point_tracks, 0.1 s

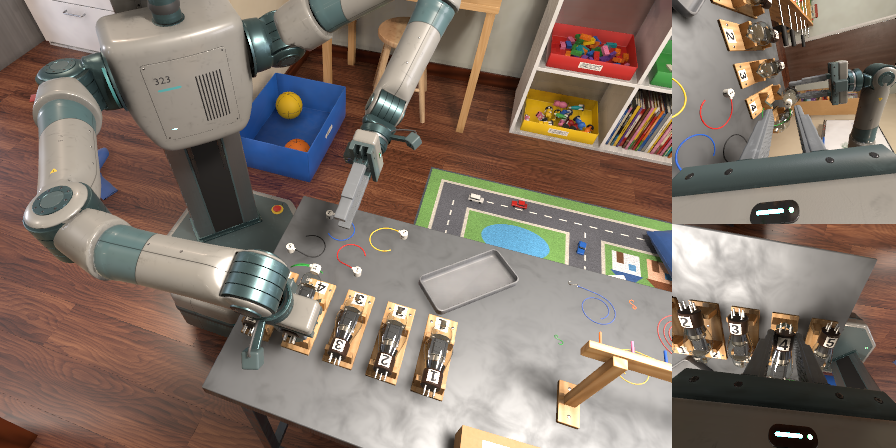R -77 185 791, 9 43 90, -94 -25 22, 34. L 15 -11 878, -35 90 -26, -17 -33 -93, 36. Camera 817, -1 -62 -78
0: (277.8, 309.9, 0.683)
1: (305.8, 331.4, 0.786)
2: (278.0, 322.2, 0.797)
10: (362.8, 164.7, 0.909)
11: (340.4, 212.4, 0.852)
12: (344.8, 222.0, 0.904)

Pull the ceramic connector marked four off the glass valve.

0: (277.7, 310.7, 0.681)
1: (303.5, 330.3, 0.785)
2: (280.7, 322.8, 0.795)
10: (348.0, 180.5, 0.909)
11: (327.5, 226.9, 0.841)
12: (330.5, 237.8, 0.891)
